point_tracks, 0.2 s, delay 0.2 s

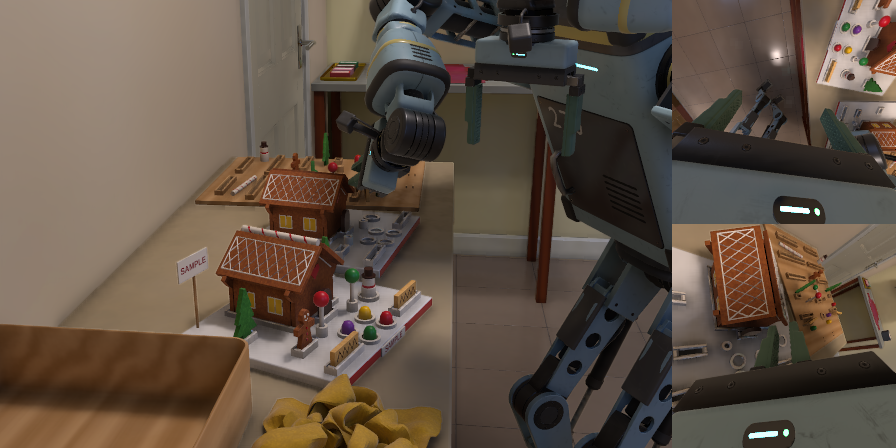R 37 -84 1336, -37 22 90, 20 -93 31, 16. L 227 -105 979, 1 94 34, -85 -17 50, 110. Base. Camera 501, -1 -94 -34
0: (387.6, 152.1, 1.227)
1: (354.9, 183.2, 1.330)
2: (359.0, 163.8, 1.341)
10: (525.7, 39.4, 0.938)
11: (469.5, 132.4, 1.011)
12: (571.3, 144.6, 0.946)
base: (0.000, 0.000, 0.000)

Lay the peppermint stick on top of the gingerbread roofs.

0: (377.0, 127.9, 1.222)
1: (348.7, 162.9, 1.326)
2: (353.4, 143.8, 1.338)
10: (525.8, 39.5, 0.938)
11: (469.6, 132.4, 1.011)
12: (571.4, 144.7, 0.946)
